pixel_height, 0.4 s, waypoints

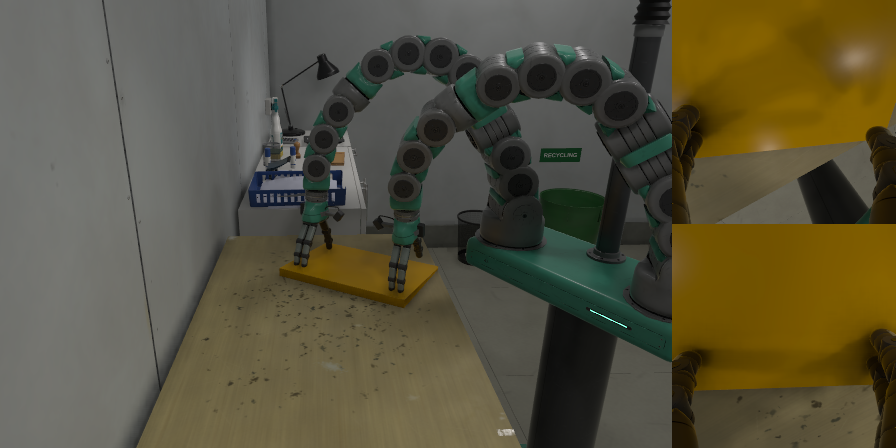R -58 582 1320, -3 100 -6, -48 -7 -87, 126, tips 0 -75 145, 12 74 147, -12 75 147. L 173 561 1172, 8 98 17, 48 -19 86, 126, tips 0 75 146, 12 -73 147, -12 -74 146. Camera 610, 0 35 94, 100 0 0

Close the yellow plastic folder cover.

R315242055501501499500t500500501i500496502m500494502 L408257077502500498500t500499500i500499500m500501500
